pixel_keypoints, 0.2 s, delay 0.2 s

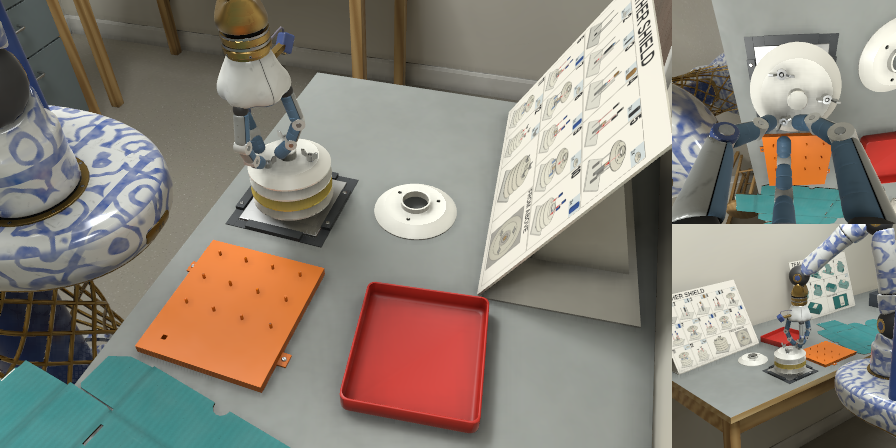R -96 -100 836, 6 72 69, 59 53 -61, 21, tips 0 -18 147, 16 10 146, -16 9 146. Base. Camera 614, -6 -72 -69

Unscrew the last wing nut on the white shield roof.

R415271501435374504422403497t500500500i500500500m500499500 B500500500
